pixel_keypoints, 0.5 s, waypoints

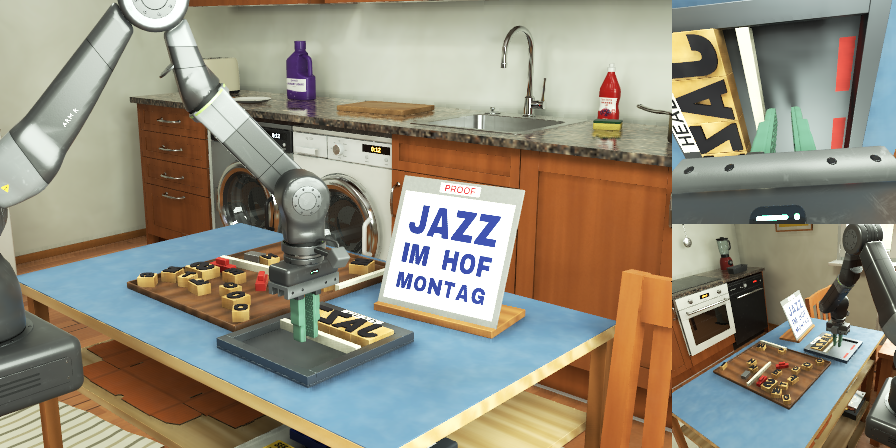R -49 173 1333, 1 97 25, -71 18 -68, 16. Base. Camera 530, -1 -97 -25

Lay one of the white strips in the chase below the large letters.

R475553511485654510469663510 B500500500
